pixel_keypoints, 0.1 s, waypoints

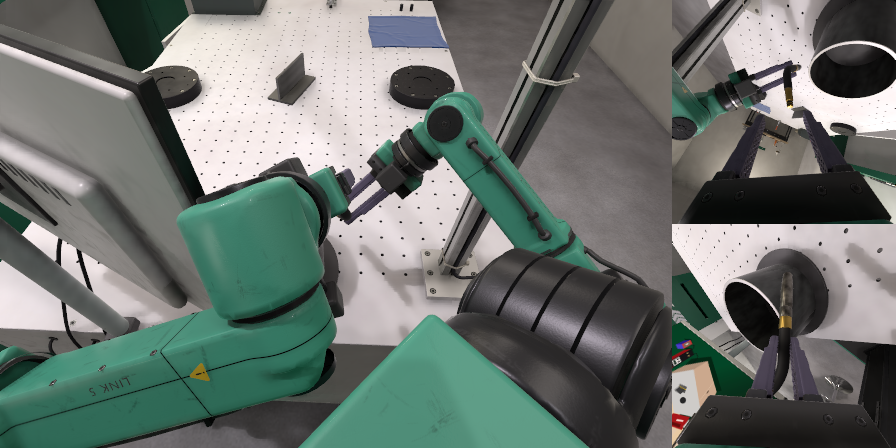R 17 -21 586, -64 54 55, 70 70 14, 17. L -16 -43 416, 14 -23 96, -88 41 23, 56. Camera 664, 0 -62 -79

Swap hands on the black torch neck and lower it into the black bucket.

R561413478505478472514491468 L462475493460473496514432499
